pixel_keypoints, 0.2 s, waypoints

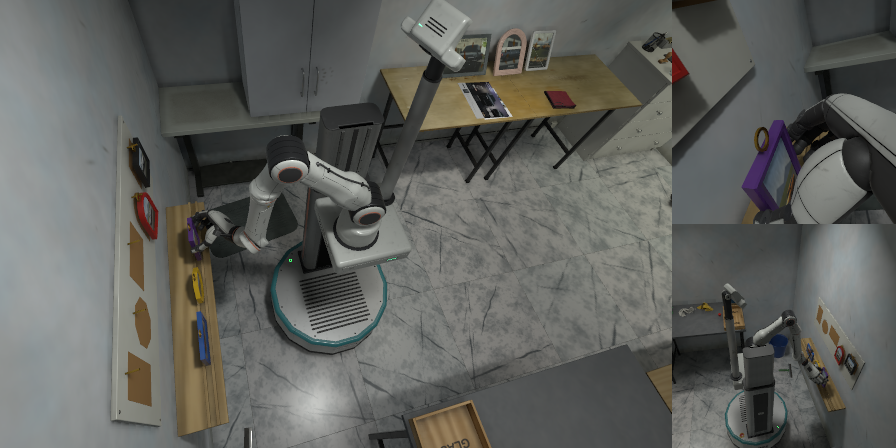R -537 47 1388, -82 44 35, -25 -84 47, 94, tips 22 11 177, 30 126 178, 6 126 178, -17 119 173, -39 121 155. Base. Camera 1419, 12 -51 -85

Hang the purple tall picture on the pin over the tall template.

R387492477365531480363497475t501529498i500483500m500488499r500500500l500500500 B500500500
